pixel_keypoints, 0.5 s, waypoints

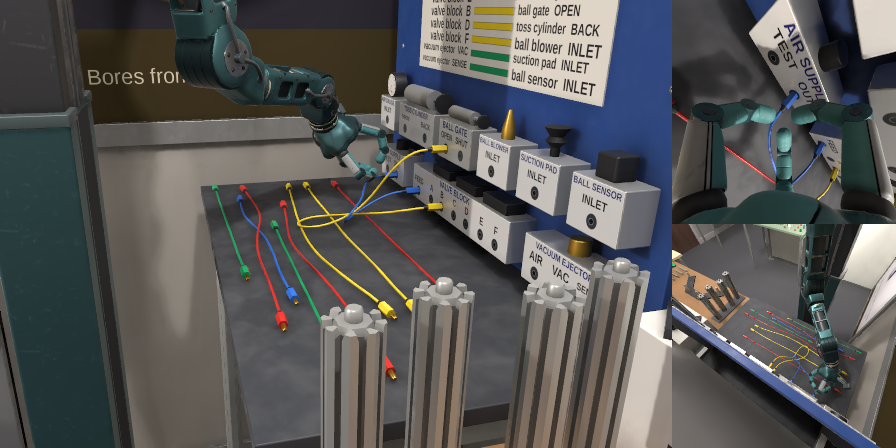R 86 -115 1264, 72 56 40, 55 -11 -83, 22, tips 0 -20 137, 16 9 136, -17 10 136. Base. Camera 375, 1 -94 -34

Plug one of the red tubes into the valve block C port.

R489327441530394429538389428t500500500i501500500m501500500 B500500500
